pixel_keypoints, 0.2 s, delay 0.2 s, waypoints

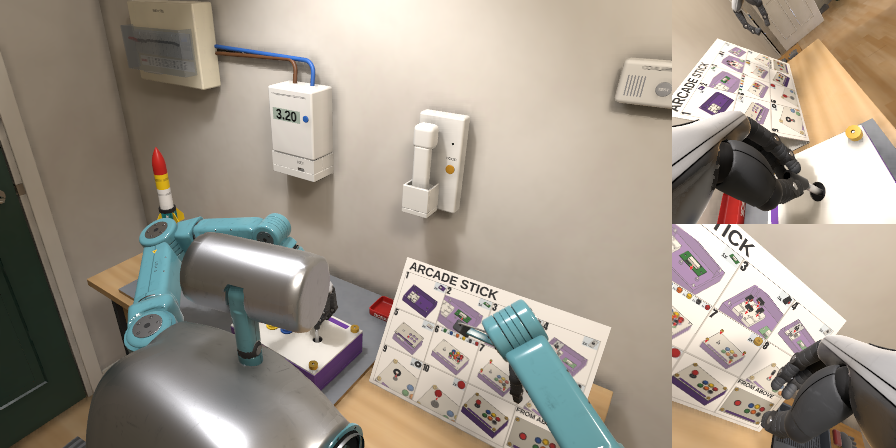R 325 285 829, 1 89 47, 80 -29 53, 25, tips 15 27 124, 24 67 126, 6 67 125. L -44 212 1103, 0 89 47, -95 -14 28, 5, tips 15 -35 124, 24 -55 125, 6 -56 125. Base. Camera 842, -1 -89 -46

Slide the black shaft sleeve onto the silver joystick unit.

R699664500678756498695735501t500500500i500500500m500500500 L478575503477639502484641503t500492498i499504499m500503499 B500500500
